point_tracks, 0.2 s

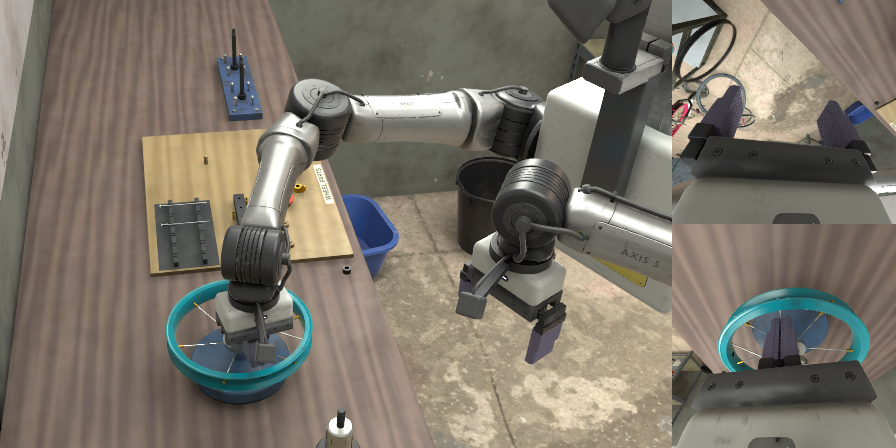R -115 181 1228, -5 81 59, -92 20 -34, 0. L 199 116 1017, -5 80 60, -64 -48 60, 94. Base. Camera 1830, 5 -80 -60
0: (252.9, 285.6, 1.157)
1: (260.5, 348.8, 1.231)
2: (246.9, 352.4, 1.224)
10: (522.1, 241.5, 0.946)
11: (468.6, 296.5, 1.051)
12: (542.4, 349.8, 0.983)
base: (0.000, 0.000, 0.000)

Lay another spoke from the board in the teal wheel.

0: (251.7, 284.4, 1.163)
1: (260.3, 349.3, 1.234)
2: (246.7, 352.8, 1.227)
10: (522.0, 241.4, 0.946)
11: (468.5, 296.4, 1.052)
12: (542.3, 349.7, 0.983)
